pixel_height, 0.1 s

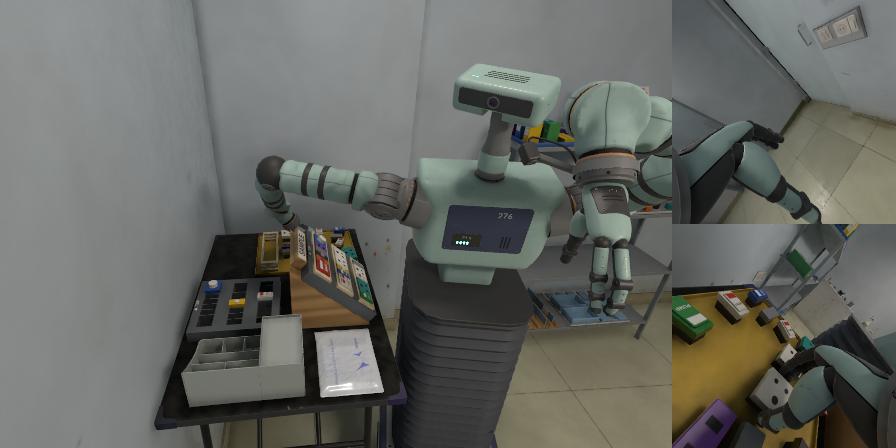R -98 747 1208, 0 100 0, 99 0 13, 51, tips 13 7 105, 18 71 105, 4 71 106. L 301 281 388, 0 100 0, 12 0 99, 81, tips 13 10 103, 18 -89 104, 3 -90 105. Base. Camera 783, 0 47 88, 100 -1 0

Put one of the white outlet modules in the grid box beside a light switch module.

R306248035500500500491t500504500i500495500m500495500 B500500500
